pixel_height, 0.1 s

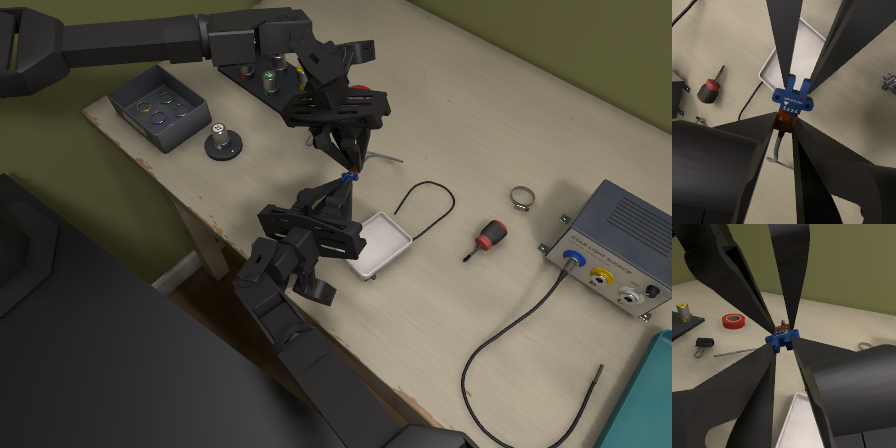R 13 513 368, 50 17 85, 83 -36 -42, 12. L 30 506 406, 36 91 -20, -82 41 40, 13. Camera 664, 0 86 51, 100 0 0

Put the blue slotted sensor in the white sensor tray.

R345186151500501500490 L355163158500501500489
